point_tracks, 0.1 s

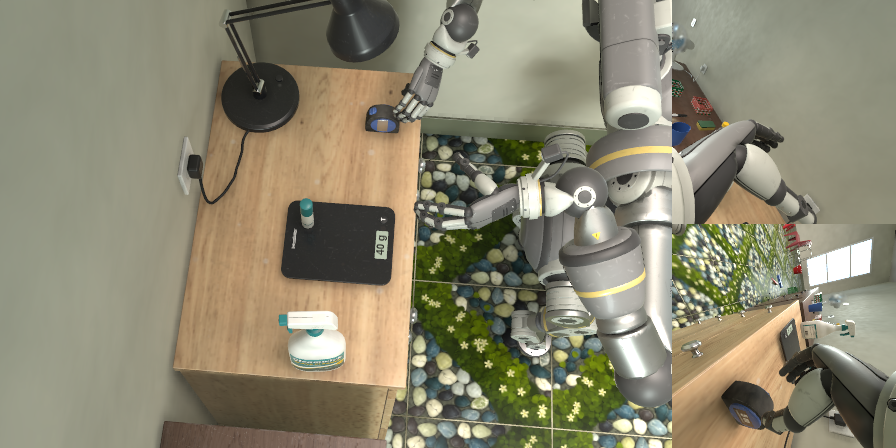R 143 -244 1815, -58 30 76, -4 92 -39, 48, tips 12 9 105, 18 69 106, 3 70 105, -10 70 102, -23 72 91. L 153 -60 1301, -79 -46 41, 59 -75 29, 81, tips 13 10 103, 18 -89 104, 3 -89 105, -11 -90 102, -24 -88 86. Camera 2477, -1 -39 -92
0: (444.4, 79.0, 1.724)
1: (405.1, 89.6, 1.828)
2: (404.9, 118.2, 1.802)
3: (0.012, 0.009, 0.105)
4: (0.018, 0.069, 0.106)
5: (0.003, 0.070, 0.105)
6: (-0.010, 0.070, 0.102)
7: (-0.023, 0.072, 0.091)
10: (510.1, 219.8, 1.252)
11: (458.1, 157.1, 1.316)
12: (419.7, 207.5, 1.286)
13: (0.013, 0.010, 0.103)
14: (0.018, -0.089, 0.104)
15: (0.003, -0.089, 0.105)
16: (-0.011, -0.090, 0.102)
17: (-0.024, -0.088, 0.086)

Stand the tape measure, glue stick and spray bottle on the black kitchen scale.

0: (442.8, 79.9, 1.727)
1: (403.7, 90.3, 1.831)
2: (403.5, 119.1, 1.805)
10: (510.1, 219.8, 1.252)
11: (458.1, 157.2, 1.316)
12: (419.7, 207.6, 1.286)
